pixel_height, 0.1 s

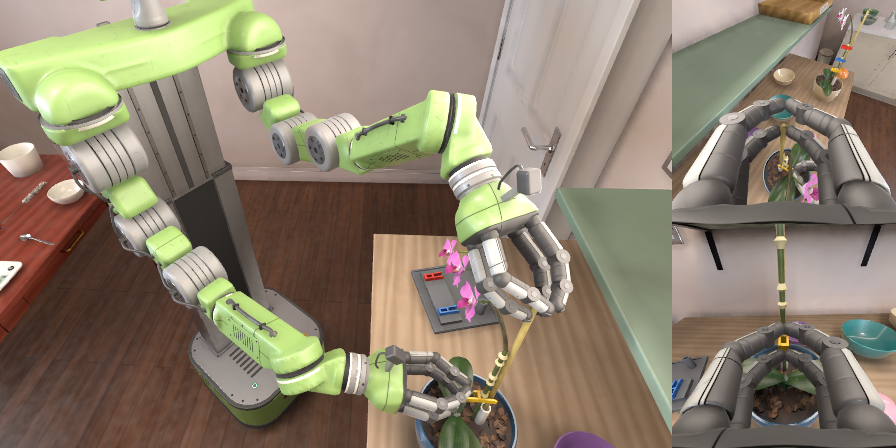R 163 618 271, 97 20 -9, -9 0 -100, 0, tips 18 -6 147, 18 6 147, -18 7 147, -18 -6 146. L 215 384 265, 32 47 -82, -93 -1 -37, 0, tips 18 7 146, 18 -6 146, -18 -10 147, -18 10 147. Base. Camera 826, -3 68 73, 100 5 0

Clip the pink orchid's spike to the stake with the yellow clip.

R459389208t500504498i500494497m500495498r500505498 L538304443t500498499i500503498m500506498r500494498
